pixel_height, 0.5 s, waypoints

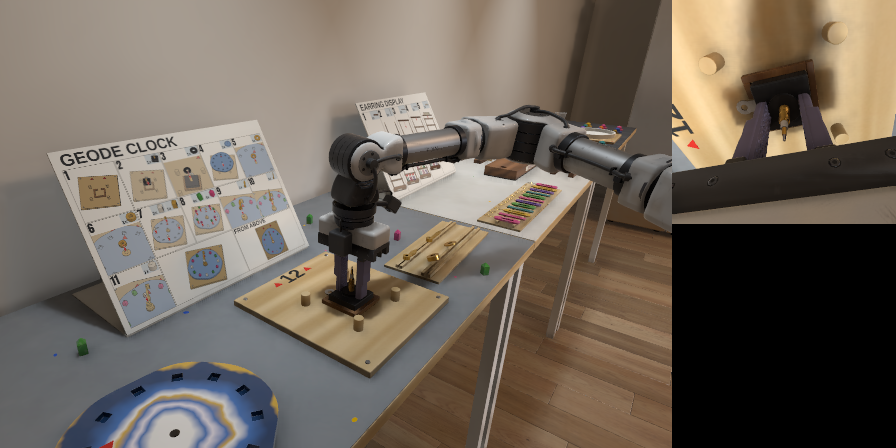R 32 384 648, 0 100 0, 79 0 -62, 31. Base. Camera 426, 1 38 92, 100 -1 0

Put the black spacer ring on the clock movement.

R350286042501500500511 B500500500
